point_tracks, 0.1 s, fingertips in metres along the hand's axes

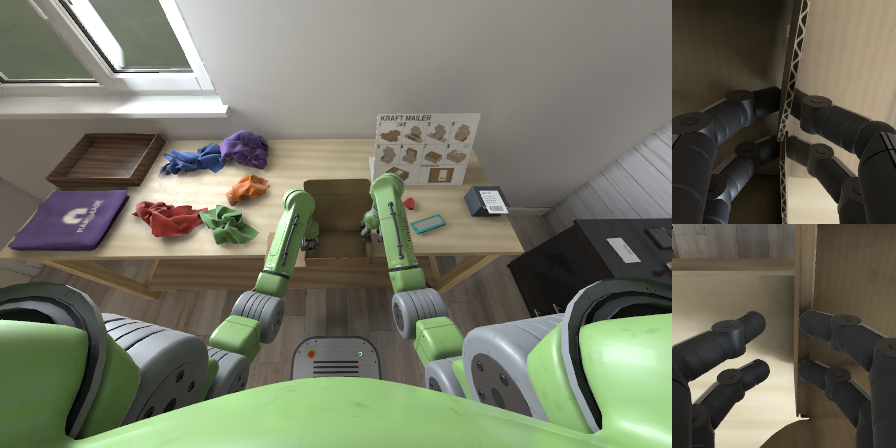R 138 41 808, 1 52 85, -100 4 -2, 20, tips 18 -19 146, 18 17 145, -18 17 146, -18 -18 146. L -106 75 856, 0 53 85, -100 3 -2, 0, tips 18 5 146, 18 -7 145, -18 -6 146, -18 6 145. Base. Head 0 58. Camera 1600, 0 -53 -85
0: (378.7, 216.0, 0.706)
1: (378.9, 234.1, 0.808)
2: (367.8, 234.5, 0.808)
3 thumb: (0.018, -0.019, 0.146)
4 index: (0.018, 0.017, 0.145)
5 middle: (-0.018, 0.017, 0.146)
6 ring: (-0.018, -0.018, 0.146)
10: (303.3, 226.3, 0.754)
11: (304.5, 242.6, 0.855)
12: (309.7, 242.4, 0.856)
13 thumb: (0.018, 0.005, 0.146)
14 index: (0.018, -0.007, 0.145)
15 middle: (-0.018, -0.006, 0.146)
16 ring: (-0.018, 0.006, 0.145)
base: (0.000, 0.000, 0.000)
head: (-0.008, 1.012)

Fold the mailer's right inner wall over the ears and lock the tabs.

0: (378.1, 217.9, 0.713)
1: (378.9, 235.7, 0.815)
2: (367.0, 236.1, 0.815)
4 index: (0.018, 0.020, 0.146)
5 middle: (-0.018, 0.020, 0.147)
6 ring: (-0.018, -0.020, 0.146)
10: (303.3, 226.9, 0.756)
11: (304.4, 243.2, 0.858)
12: (309.6, 243.0, 0.858)
13 thumb: (0.020, -0.025, 0.125)
14 index: (0.017, 0.034, 0.114)
15 middle: (-0.019, 0.037, 0.113)
16 ring: (-0.019, -0.037, 0.108)
